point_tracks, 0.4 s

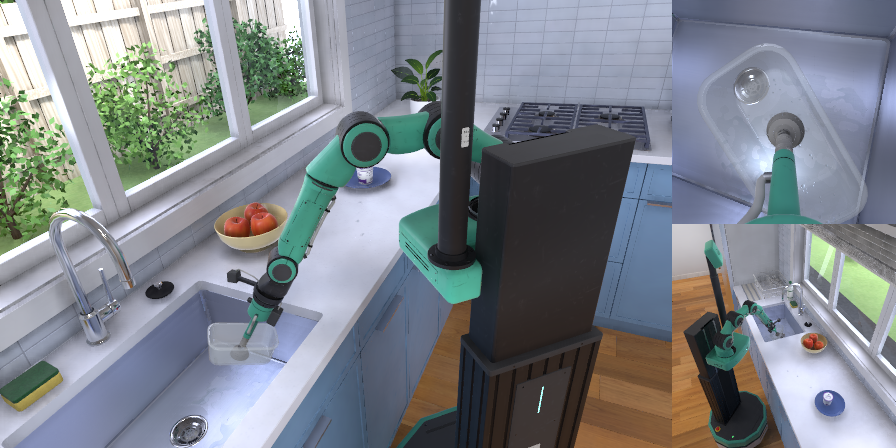R -234 311 1112, -44 82 37, 16 -33 93, 0. Camera 1632, -9 -87 -48
0: (255.5, 316.2, 1.068)
1: (235.0, 356.4, 1.103)
2: (238.0, 351.5, 1.121)

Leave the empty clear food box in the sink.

0: (256.5, 333.8, 1.087)
1: (244.7, 374.4, 1.128)
2: (247.6, 368.9, 1.146)
